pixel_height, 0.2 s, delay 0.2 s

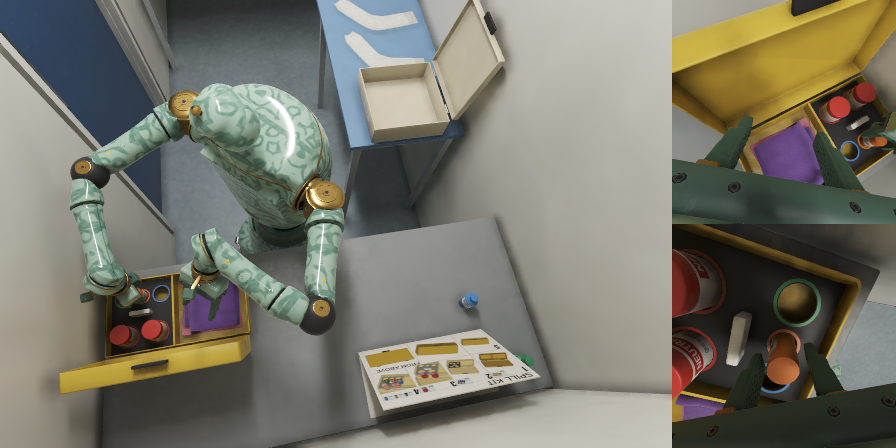R -527 1225 239, -1 100 0, -65 0 76, 46. L -283 1038 168, -25 81 -53, -87 4 48, 70. Base. Camera 1304, 6 93 37, 100 -7 0

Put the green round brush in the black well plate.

R136293080500500500500 L198307266
